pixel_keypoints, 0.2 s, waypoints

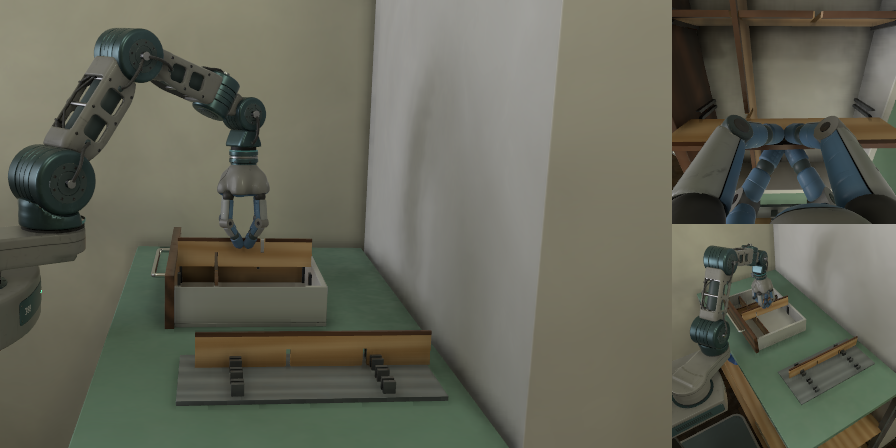R -192 34 1813, -1 99 14, 80 9 -59, 7, tips 0 -13 155, 13 0 157, 0 13 157, -13 0 156. Base. Camera 534, 4 -98 -20

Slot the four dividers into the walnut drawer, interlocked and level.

R407445501404530500411532503t500518489i470500480m500470480r528500481 B500500500
